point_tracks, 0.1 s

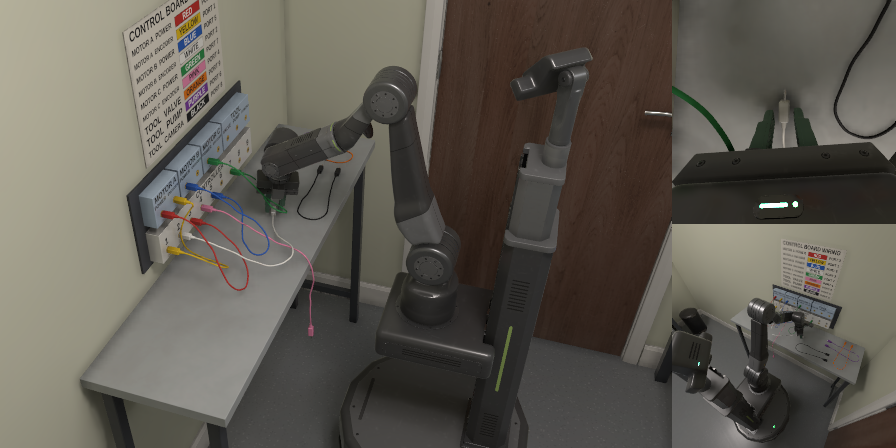R -171 -46 1966, -16 68 72, 98 3 18, 25. Base. Camera 1177, 1 -80 -60
0: (277.3, 174.8, 1.880)
1: (264.9, 206.2, 1.962)
2: (281.2, 206.8, 1.970)
base: (0.000, 0.000, 0.000)

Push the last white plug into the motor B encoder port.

0: (277.1, 177.0, 1.885)
1: (264.6, 208.2, 1.968)
2: (280.9, 208.7, 1.976)
